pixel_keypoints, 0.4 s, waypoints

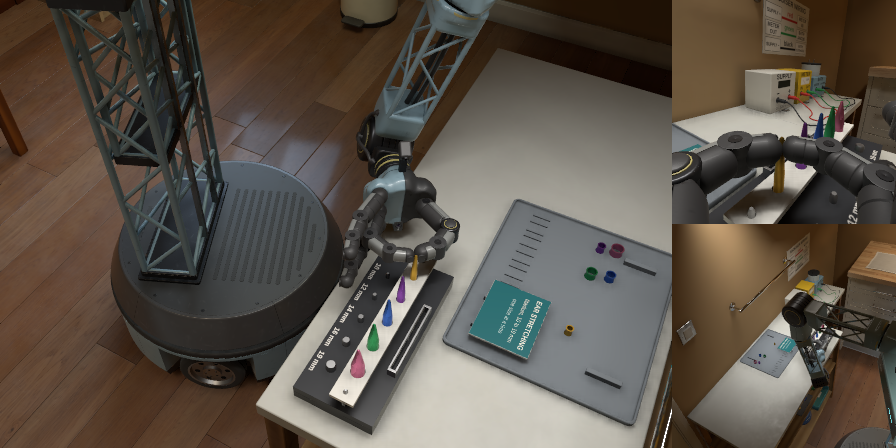R 113 49 999, 10 69 -71, -100 8 -7, 0, tips 0 -14 158, 30 94 176, 0 9 160, -30 99 175. Base. Camera 881, 0 -66 -75

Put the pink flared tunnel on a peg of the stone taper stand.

R564452484589534484566537484t500493500i500525485m500508500r500521486 B500500500
